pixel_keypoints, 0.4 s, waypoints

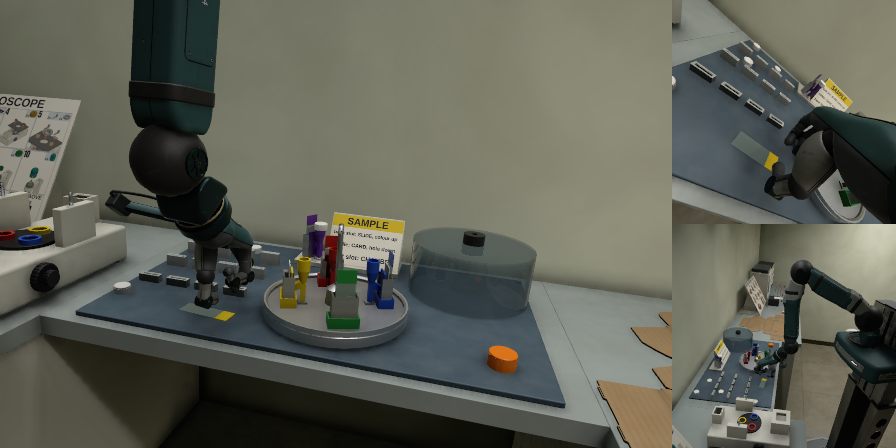R -151 104 660, -6 96 27, 42 -22 88, 19, tips 17 23 107, 17 70 108, 6 44 74. Base. Camera 313, 7 -96 -26

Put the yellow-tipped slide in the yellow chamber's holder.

R389519513379652509399633515t500501499i499501500m500500500 B500500500
